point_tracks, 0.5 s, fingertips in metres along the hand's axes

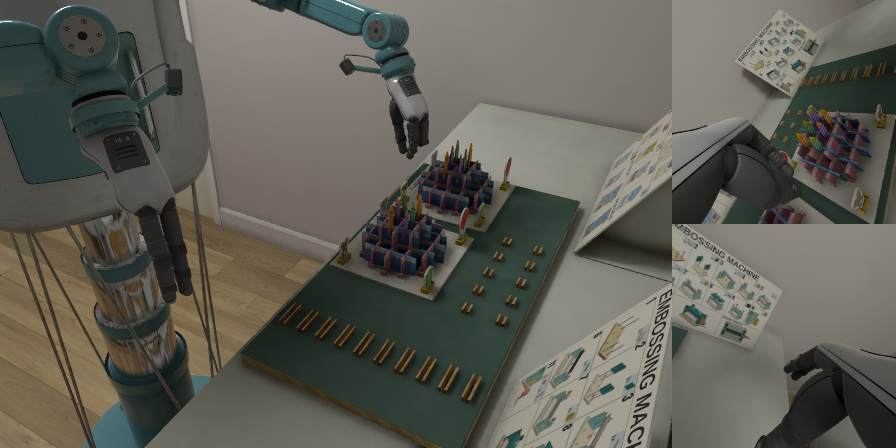R -184 34 634, 3 82 56, 48 49 -73, 96, tips 15 -12 123, 21 106 124, 4 106 125. L 135 -141 1136, 2 83 56, -49 -48 73, 1, tips 15 -35 125, 16 -58 125, 6 -43 74. Base. Camera 710, -3 -82 -56
0: (137.9, 153.9, 0.566)
1: (148.2, 227.8, 0.676)
2: (177.7, 285.3, 0.591)
3 thumb: (0.015, -0.012, 0.123)
4 index: (0.021, 0.106, 0.124)
5 middle: (0.004, 0.106, 0.125)
10: (408.9, 88.7, 1.068)
11: (402.9, 146.7, 1.143)
12: (409.2, 151.0, 1.128)
13 thumb: (0.015, -0.035, 0.125)
14 index: (0.016, -0.058, 0.125)
15 middle: (0.006, -0.043, 0.074)
base: (0.000, 0.000, 0.000)

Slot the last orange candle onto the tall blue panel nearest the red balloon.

done
